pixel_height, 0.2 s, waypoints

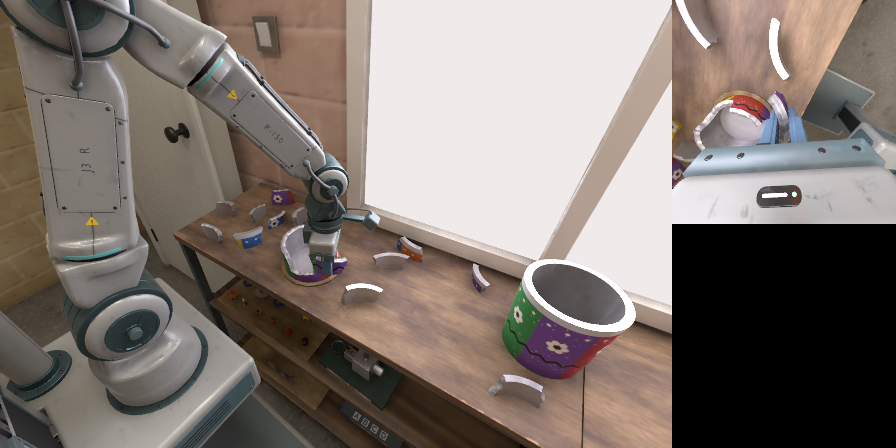R -28 469 471, -1 100 5, -15 5 -99, 13. Camera 579, -1 60 80, 100 2 0

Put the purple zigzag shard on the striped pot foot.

R308264096500507499487
